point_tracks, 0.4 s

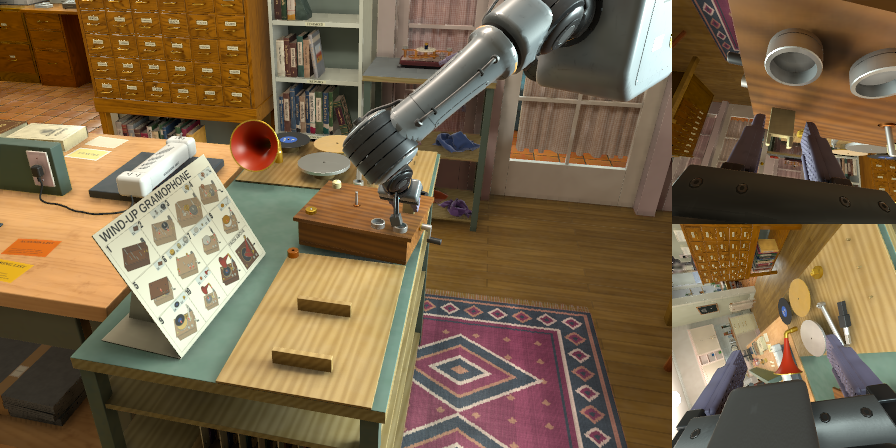R 333 -419 1682, -63 12 77, 40 90 19, 94. L 177 -51 1471, 25 31 92, -93 -18 31, 43. Base. Camera 798, -1 -87 -49
0: (484.7, 64.2, 1.590)
1: (443.2, 59.0, 1.672)
2: (457.4, 96.3, 1.693)
10: (397.8, 185.4, 1.361)
11: (392.9, 200.6, 1.481)
12: (417.1, 204.8, 1.461)
base: (0.000, 0.000, 0.000)

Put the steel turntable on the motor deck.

0: (484.6, 64.2, 1.590)
1: (443.1, 59.0, 1.672)
2: (457.3, 96.3, 1.693)
10: (389.7, 161.2, 1.320)
11: (374.7, 178.2, 1.437)
12: (398.0, 188.4, 1.426)
